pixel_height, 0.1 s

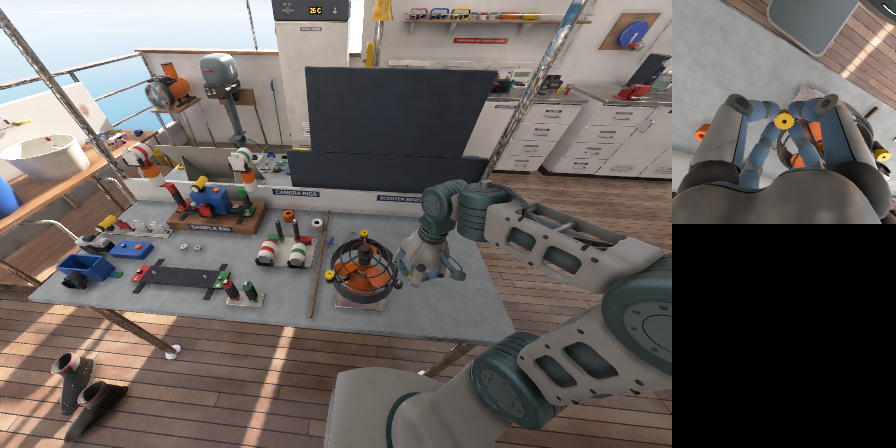R 216 536 340, 0 100 0, -93 0 38, 23, tips 0 -21 157, 21 0 157, 0 21 157, -21 0 157. Base. Head 9 45. Camera 734, 0 71 71, 100 0 0

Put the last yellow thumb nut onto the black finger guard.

R403273196499445500485t500508496i486500493m500485493r514500493 B500500500
